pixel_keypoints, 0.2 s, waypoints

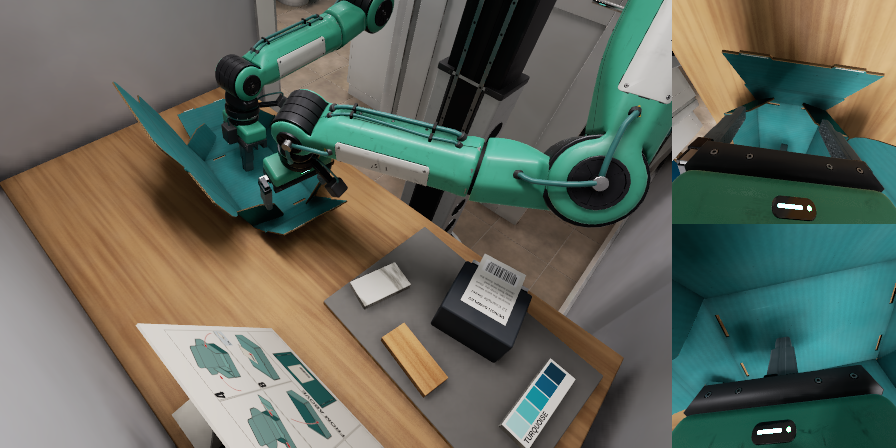R -206 -138 891, -9 70 70, 60 60 -53, 0. L -79 -66 744, -14 39 91, -84 44 -31, 109. Base. Camera 642, 6 -62 -78

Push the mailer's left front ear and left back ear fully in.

R408349512411413510415420510 L464399514428471507488432513 B501500500
